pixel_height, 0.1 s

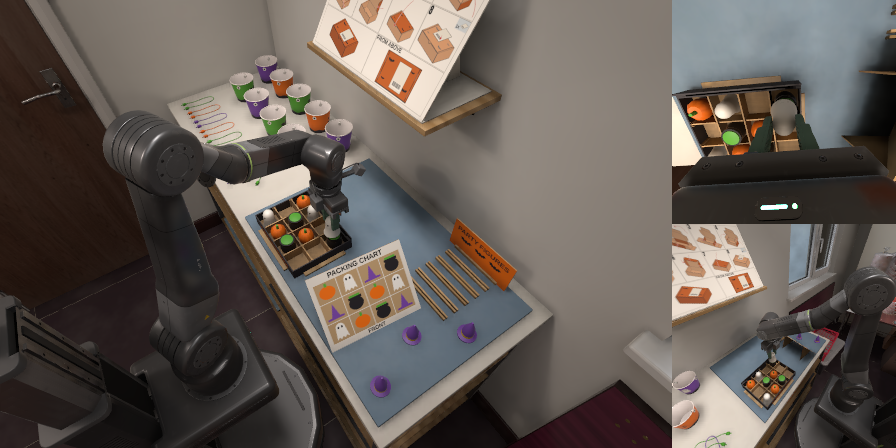R -47 758 628, 1 100 0, 54 0 -84, 32. Base. Camera 883, -3 78 63, 100 4 0

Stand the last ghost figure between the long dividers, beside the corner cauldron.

R317230117500500501496 B500500500
